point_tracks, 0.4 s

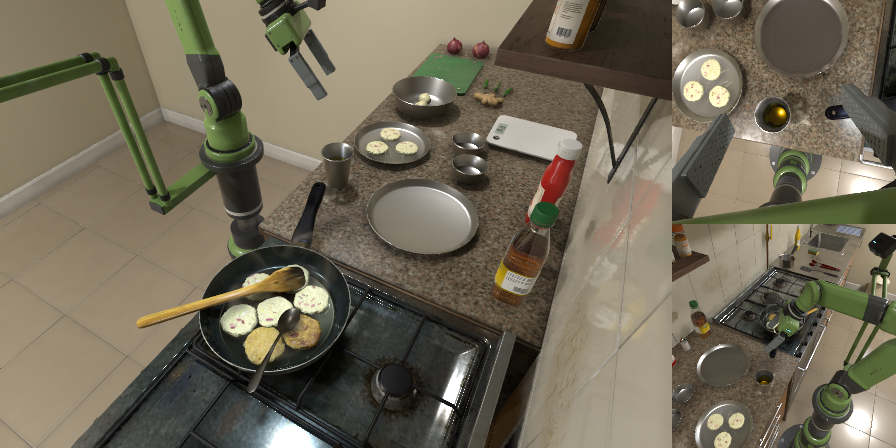R -24 -286 815, 54 66 52, -13 68 -72, 104. Camera 1561, -1 -71 -70
0: (286.3, 22.6, 0.752)
1: (327.6, 65.5, 0.860)
2: (317.8, 92.3, 0.770)

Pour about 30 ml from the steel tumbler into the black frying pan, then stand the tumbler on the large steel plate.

0: (291.5, 49.4, 0.775)
1: (322.8, 82.8, 0.896)
2: (332.9, 110.4, 0.808)
